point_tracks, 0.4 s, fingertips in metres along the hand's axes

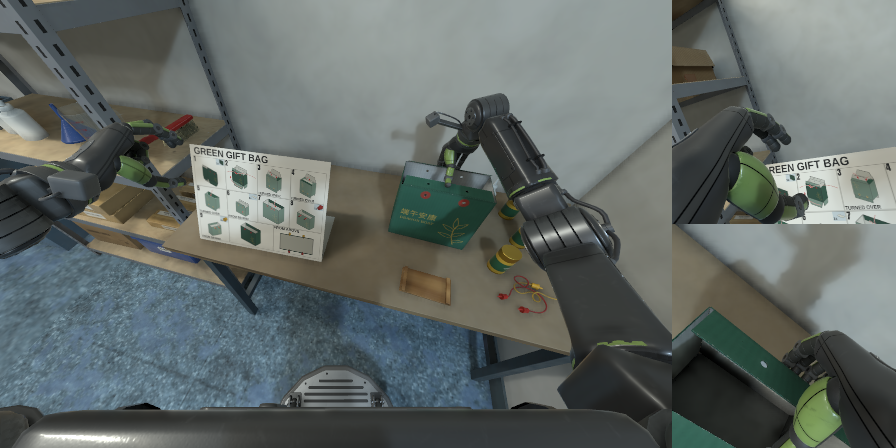R 321 -143 681, -6 81 59, 24 -56 79, 96, tips 14 -37 105, 21 76 125, 4 78 125, -12 75 121, -28 80 109. L -293 -114 408, 33 -4 94, 17 99 -2, 58, tips 15 -10 124, 24 -83 126, 6 -83 125, -10 -41 66, -22 -39 59. Base. Head 0 50. Camera 1392, 0 -64 -77
0: (455.5, 135.1, 0.610)
1: (443.4, 184.1, 0.635)
2: (438.5, 168.9, 0.727)
3 thumb: (0.014, -0.037, 0.105)
4 index: (0.021, 0.076, 0.125)
5 middle: (0.004, 0.078, 0.125)
6 ring: (-0.012, 0.075, 0.121)
7 little: (-0.028, 0.080, 0.109)
10: (82.3, 139.3, 0.295)
11: (177.3, 181.2, 0.407)
12: (170.7, 139.2, 0.409)
13 thumb: (0.015, -0.010, 0.124)
14 index: (0.024, -0.083, 0.126)
15 middle: (0.006, -0.083, 0.125)
16 ring: (-0.010, -0.041, 0.066)
17 little: (-0.022, -0.039, 0.059)
base: (0.000, 0.000, 0.000)
head: (-0.001, 0.871)

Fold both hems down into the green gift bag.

0: (455.3, 135.9, 0.612)
1: (443.1, 184.8, 0.638)
2: (438.3, 169.3, 0.729)
3 thumb: (0.015, -0.037, 0.106)
4 index: (0.022, 0.077, 0.126)
5 middle: (0.004, 0.078, 0.126)
6 ring: (-0.012, 0.074, 0.121)
10: (82.9, 139.3, 0.295)
11: (177.6, 181.0, 0.408)
12: (171.0, 139.1, 0.409)
13 thumb: (0.015, -0.010, 0.125)
14 index: (0.023, -0.082, 0.125)
15 middle: (0.006, -0.082, 0.125)
16 ring: (-0.010, -0.041, 0.065)
head: (0.000, 0.871)
